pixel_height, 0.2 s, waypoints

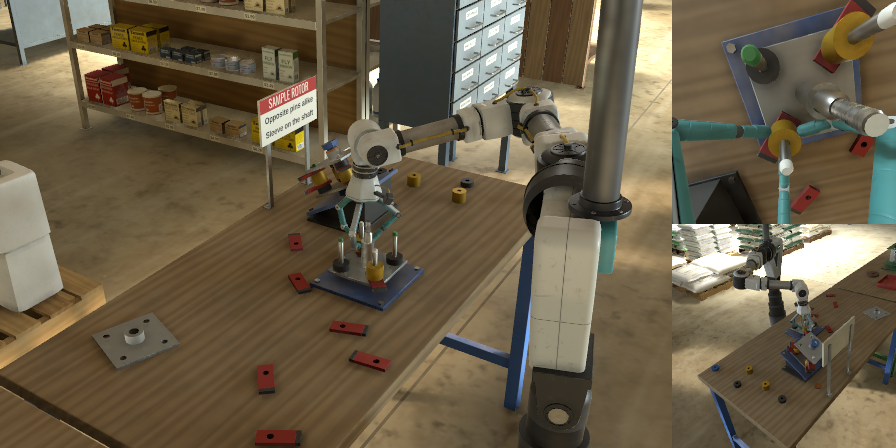R 50 945 1610, -4 100 -2, -98 -5 -21, 38, tips 0 -25 166, 23 13 168, -22 13 167. Base. Camera 988, -1 48 88, 100 1 0

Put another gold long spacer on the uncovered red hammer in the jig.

R360228105500500500512t500494505i506504504m494503504 B500500500
